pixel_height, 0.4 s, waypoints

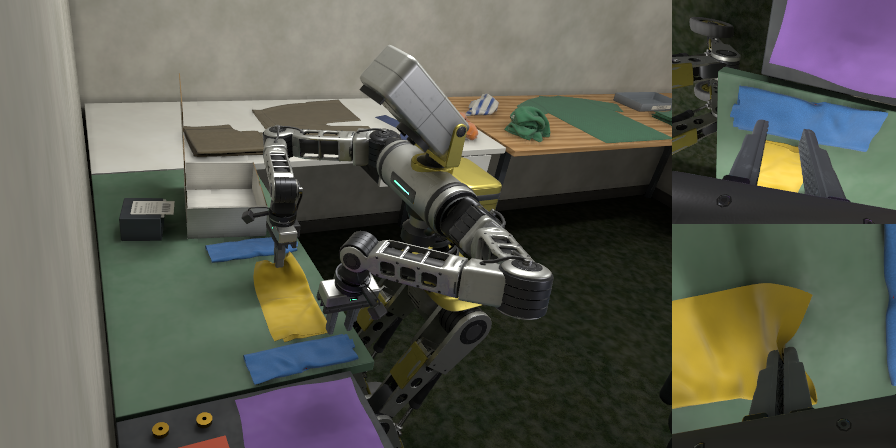R -54 830 1214, 0 100 0, -37 0 93, 3. L 94 761 901, -6 99 16, -93 0 -38, 31. Base. Camera 895, 6 50 86, 99 -11 0

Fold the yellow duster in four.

R279258077500500500501 L338324134 B500500500
